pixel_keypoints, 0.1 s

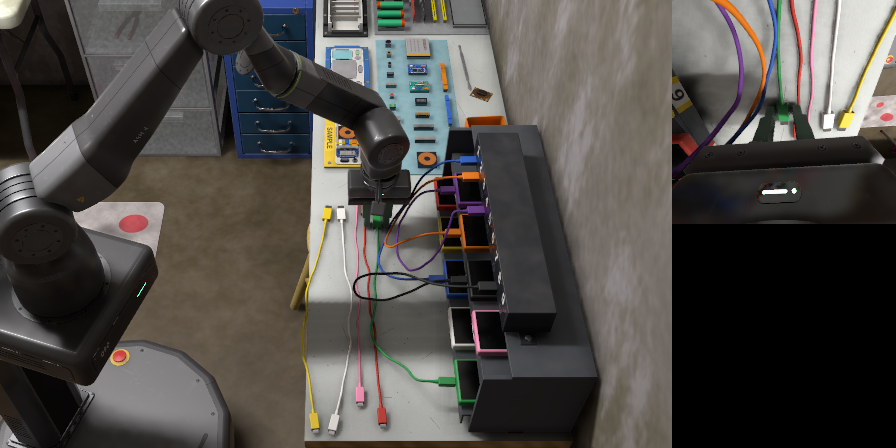R 77 -9 1508, 0 59 80, -100 1 -1, 25. Camera 1158, 0 -65 -76

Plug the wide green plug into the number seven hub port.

R542431500545491500534492500
